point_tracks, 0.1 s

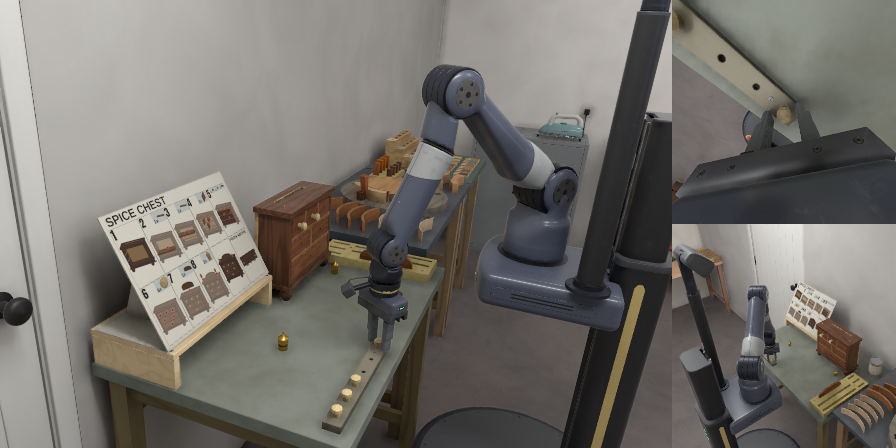R 96 258 1189, -5 94 35, -61 -31 73, 34. Base. Camera 685, 5 -94 -35
0: (382.4, 290.9, 1.147)
1: (386.3, 344.8, 1.170)
2: (370.1, 333.5, 1.209)
base: (0.000, 0.000, 0.000)

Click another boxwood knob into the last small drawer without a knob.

0: (382.0, 290.5, 1.149)
1: (382.1, 341.8, 1.179)
2: (373.5, 335.9, 1.200)
